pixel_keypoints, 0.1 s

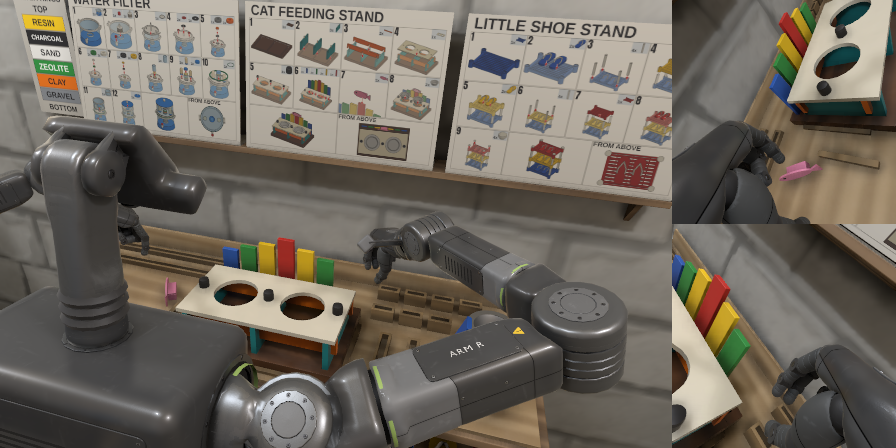R 82 97 1000, -16 74 65, -26 -67 70, 24, tips 15 27 125, 24 66 125, 6 66 125, -10 40 66, -21 39 59. L -453 65 1042, -3 88 47, -88 21 -44, 41, tips 15 -8 124, 14 -85 125, 6 -43 74, -10 -40 66, -21 -39 60. Base. Camera 1510, 3 -88 -47

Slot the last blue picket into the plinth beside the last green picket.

R572514485560591485548564486t499500500i500500500m500500500r500500501l500500500 L280469500275549500305539500t500500500i500500500m500500500r500500500l500500500 B500500500
